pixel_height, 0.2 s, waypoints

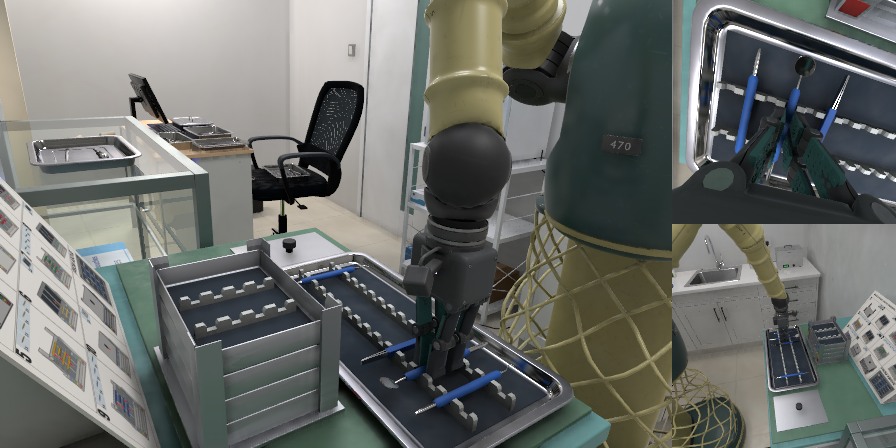R 134 334 457, -1 100 0, -53 0 85, 9. Camera 375, 1 35 94, 100 -3 0

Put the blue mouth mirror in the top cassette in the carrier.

R439351045500500500497
